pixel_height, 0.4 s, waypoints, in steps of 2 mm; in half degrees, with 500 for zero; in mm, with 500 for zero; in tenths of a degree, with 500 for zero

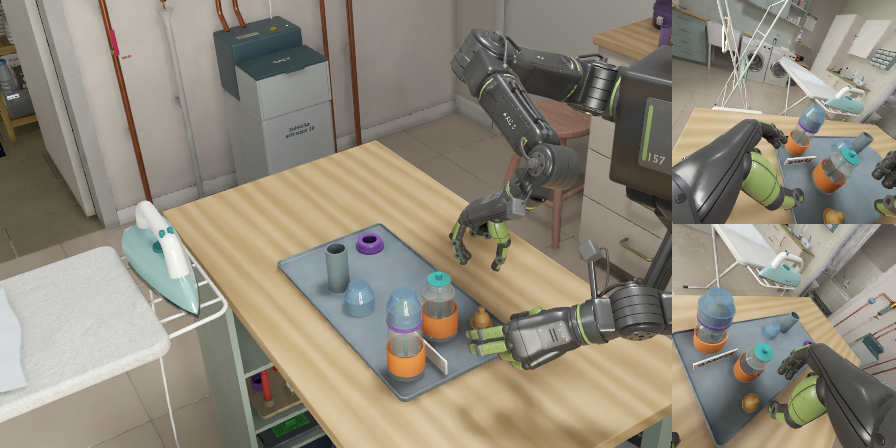R 183 808 1121, -2 100 -1, -86 -1 52, 40, tips 15 19 124, 23 74 125, 6 75 125, -10 40 64, -21 39 59. L 186 837 974, -42 55 72, 86 0 51, 70, tips 15 -4 124, 23 -89 126, 6 -90 125, -9 -40 66, -22 -39 59. Base. Camera 1774, -4 54 84, 100 8 0

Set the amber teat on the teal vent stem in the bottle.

R481294444501516499501t500500500i500500500m500500500r500500501l500500500 L495328468500500500501t500500500i500500500m500500500r500500500l500499500 B500500500
